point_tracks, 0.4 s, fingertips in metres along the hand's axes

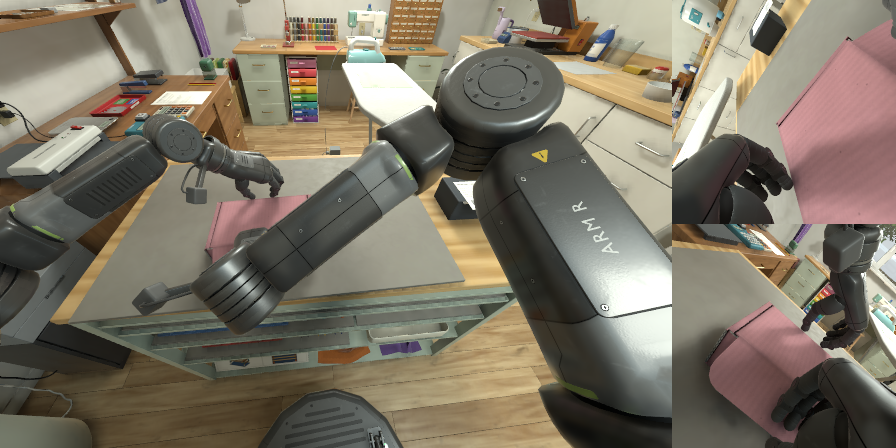R -154 86 448, -7 53 84, -26 -83 50, 13, tips 15 32 125, 21 60 125, 4 60 125, -13 62 121, -27 65 109. L -186 -77 568, -10 38 92, -96 20 -19, 35, tips 15 -21 124, 20 -70 125, 4 -72 125, -12 -73 121, -27 -75 109. Base. Head -9 39. Camera 467, 3 -67 -74
0: (241.2, 237.1, 0.347)
1: (258.9, 273.8, 0.440)
2: (257.5, 258.5, 0.457)
3 thumb: (0.015, 0.032, 0.125)
4 index: (0.021, 0.060, 0.125)
5 middle: (0.004, 0.060, 0.125)
6 ring: (-0.013, 0.062, 0.121)
7 little: (-0.027, 0.065, 0.109)
10: (249.9, 163.1, 0.457)
11: (250.3, 194.6, 0.562)
12: (272.5, 190.7, 0.573)
13 thumb: (0.015, -0.021, 0.124)
14 index: (0.020, -0.070, 0.125)
15 middle: (0.004, -0.072, 0.125)
16 ring: (-0.012, -0.073, 0.121)
17 little: (-0.027, -0.075, 0.109)
base: (0.000, 0.000, 0.000)
head: (-0.159, 0.677)

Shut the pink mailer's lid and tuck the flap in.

0: (224.9, 188.7, 0.289)
1: (248.7, 239.5, 0.385)
2: (248.5, 229.7, 0.395)
3 thumb: (0.015, 0.041, 0.125)
4 index: (0.021, 0.050, 0.126)
5 middle: (0.004, 0.051, 0.126)
6 ring: (-0.013, 0.053, 0.122)
7 little: (-0.027, 0.056, 0.109)
10: (250.9, 167.0, 0.466)
11: (249.5, 197.7, 0.569)
12: (272.9, 194.0, 0.581)
13 thumb: (0.014, -0.021, 0.124)
14 index: (0.022, -0.077, 0.127)
